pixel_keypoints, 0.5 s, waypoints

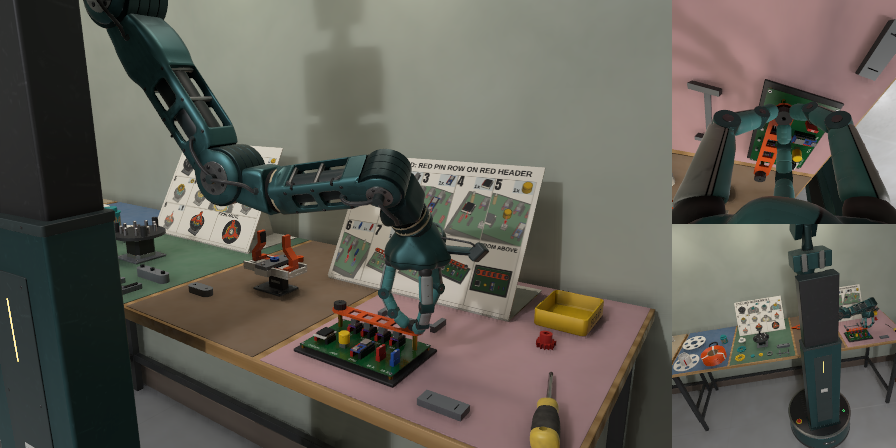R 124 151 842, 1 97 24, -76 16 -62, 17, tips 0 -17 152, 14 8 152, -14 8 151. Base. Camera 414, -2 -97 -24

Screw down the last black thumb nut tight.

R578531499584641485570641514t500512494i485491491m514492492 B500500500
